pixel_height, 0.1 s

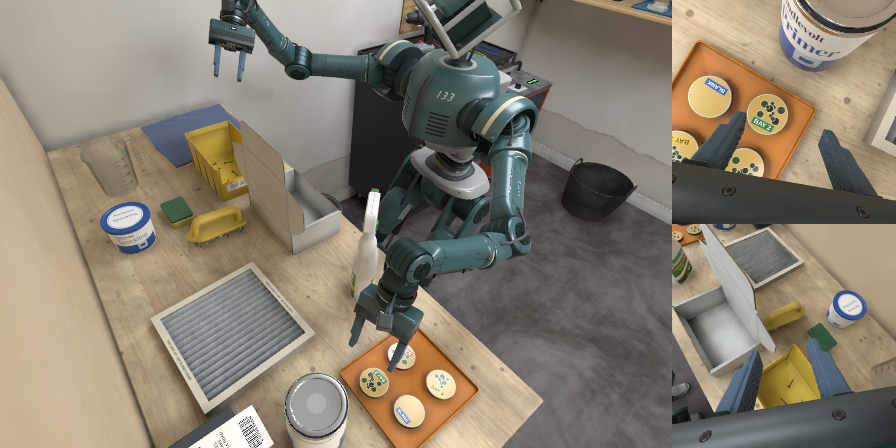R -264 416 969, -7 70 -71, -95 -27 -18, 46. L 92 676 348, -22 92 -32, -81 1 58, 75. Base. Camera 772, 2 70 72, 100 -3 0

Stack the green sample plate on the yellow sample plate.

R227073356 L375363063501502500497 B500500500
